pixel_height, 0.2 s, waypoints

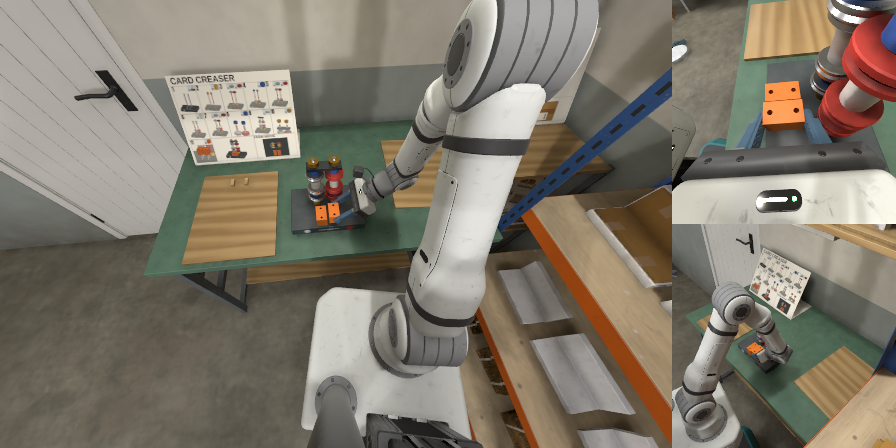R 3 577 405, -76 64 -9, -11 0 99, 54. Base. Camera 646, 0 85 53, 100 0 0

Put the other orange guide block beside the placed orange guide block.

R336212060500500500490 B500500500
